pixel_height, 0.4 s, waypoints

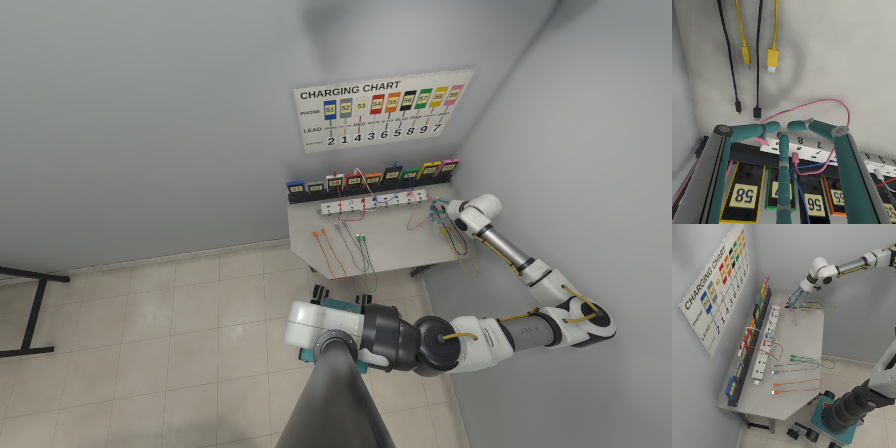R 421 1007 447, -20 91 37, -98 -20 -2, 13, tips 0 -13 199, 11 6 199, -11 7 199. Base. Camera 1081, -1 93 36, 100 1 0

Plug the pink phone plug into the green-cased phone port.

R433202084519508510503t500499501i502501501m499501501 B500500500
